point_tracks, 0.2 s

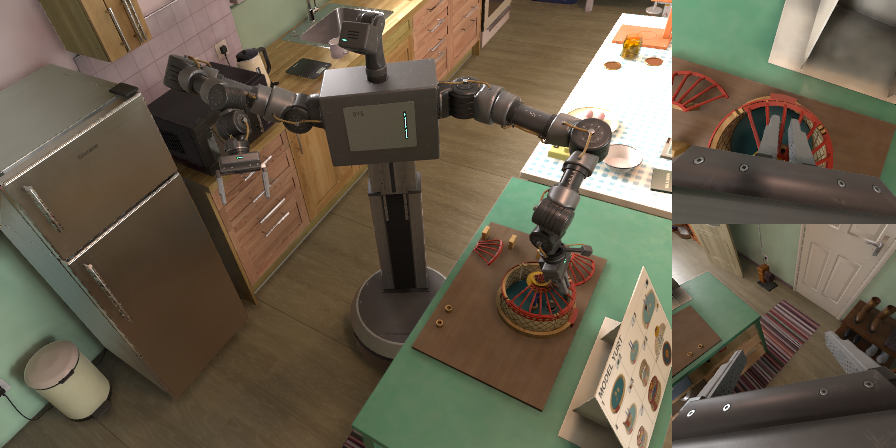R -251 -75 1424, 19 98 -10, -96 16 -24, 110. L 671 184 1502, 44 75 49, -51 66 -55, 14. Base. Camera 1437, -15 -70 -70
0: (237.6, 154.4, 1.436)
1: (267.9, 192.6, 1.439)
2: (221.2, 199.4, 1.408)
10: (553.9, 256.2, 1.443)
11: (562.0, 289.8, 1.493)
12: (565.0, 281.3, 1.512)
base: (0.000, 0.000, 0.000)

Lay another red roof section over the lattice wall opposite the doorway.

0: (237.7, 154.4, 1.435)
1: (268.0, 192.6, 1.439)
2: (221.3, 199.4, 1.408)
10: (555.0, 253.0, 1.440)
11: (562.9, 286.7, 1.490)
12: (566.0, 278.3, 1.509)
